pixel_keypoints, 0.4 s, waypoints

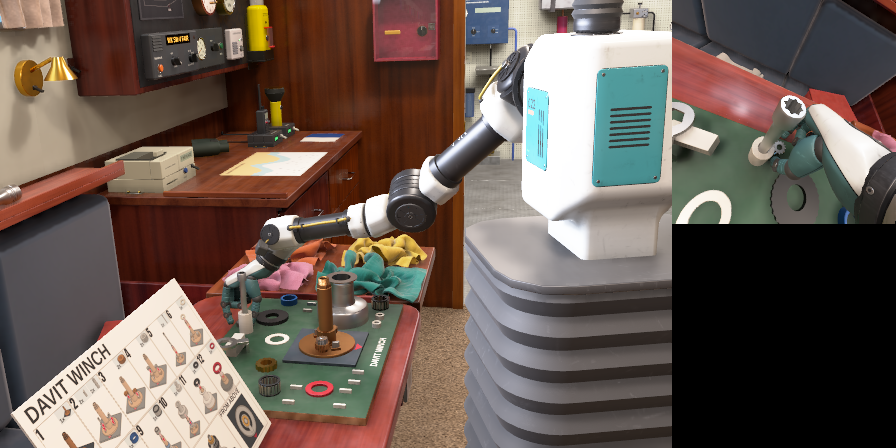R -211 211 1591, -2 100 5, -95 -4 31, 21, tips 15 22 125, 15 71 126, 6 44 74, -9 40 65, -22 39 59. Base. Camera 677, -4 -96 -28

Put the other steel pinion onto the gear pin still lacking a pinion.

R406562500410642502400641498t500513500i501487500m500500500r500500499l500500499 B500500500
